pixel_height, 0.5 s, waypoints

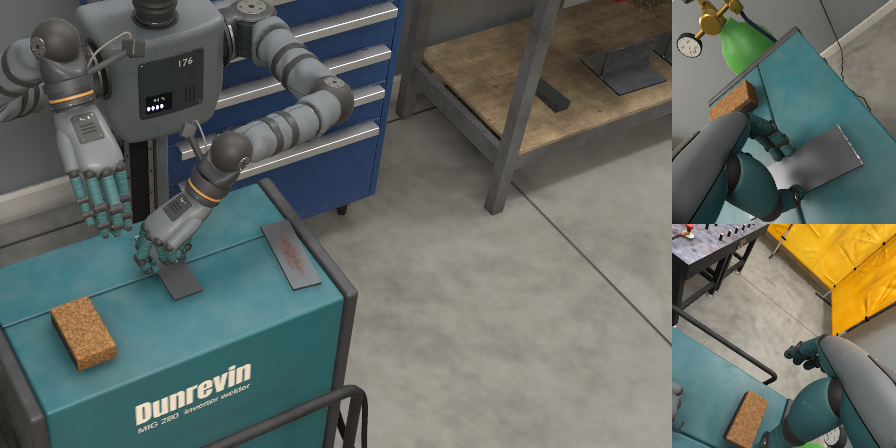R -217 1083 1119, 0 100 0, 52 0 -86, 96, tips 15 -12 123, 21 106 124, 4 106 125, -13 107 122, -28 104 102. L -150 1321 1235, 0 100 0, 83 0 56, 34, tips 15 -22 124, 23 -68 125, 6 -72 125, -10 -42 57, -22 -41 52. Camera 1339, 7 70 71, 100 -9 0

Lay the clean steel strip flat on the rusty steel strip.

R105197256 L174239057501501500485t502474492i499510497m499512496r499500499l500499499
